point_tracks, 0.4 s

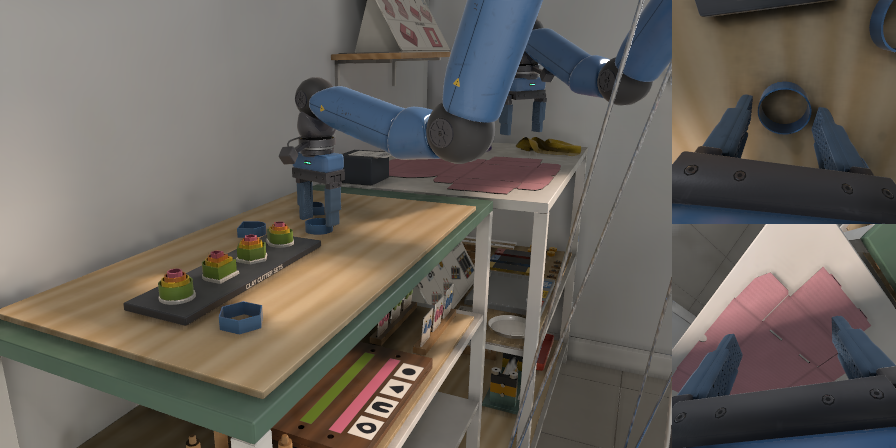R 462 -238 1438, 2 96 28, -89 15 -43, 94. L -33 -16 1119, 2 96 28, -71 -18 68, 63. Base. Camera 335, -2 -96 -28
0: (523.9, 77.8, 1.404)
1: (537.5, 125.8, 1.462)
2: (503.0, 129.2, 1.413)
10: (316.4, 153.3, 1.085)
11: (303.7, 211.2, 1.147)
12: (333.3, 218.8, 1.090)
base: (0.000, 0.000, 0.000)

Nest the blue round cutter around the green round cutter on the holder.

0: (523.9, 77.8, 1.405)
1: (537.5, 125.8, 1.463)
2: (503.0, 129.2, 1.414)
10: (316.5, 160.7, 1.090)
11: (306.0, 218.6, 1.147)
12: (330.9, 225.2, 1.099)
